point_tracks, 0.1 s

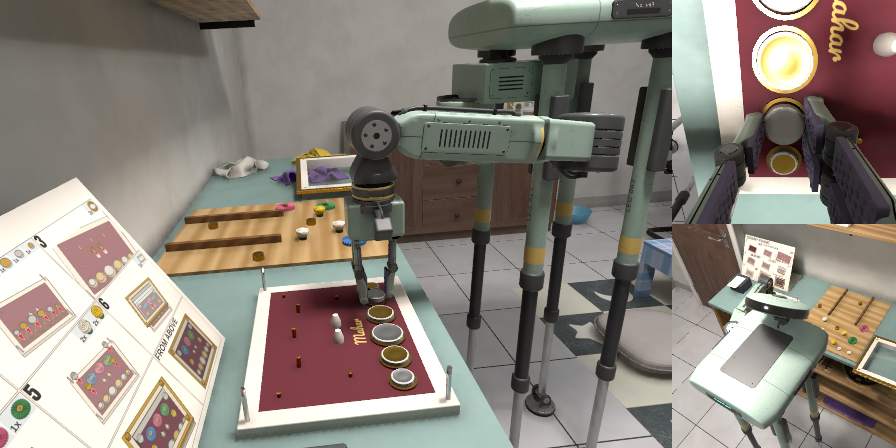R 63 100 695, 5 94 35, -99 8 -7, 29. Base. Camera 383, -5 -94 -35
0: (372.6, 215.0, 0.654)
1: (389.5, 283.9, 0.697)
2: (359.3, 286.7, 0.694)
base: (0.000, 0.000, 0.000)

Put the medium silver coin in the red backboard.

0: (372.7, 217.7, 0.655)
1: (387.8, 286.5, 0.698)
2: (361.1, 289.0, 0.696)
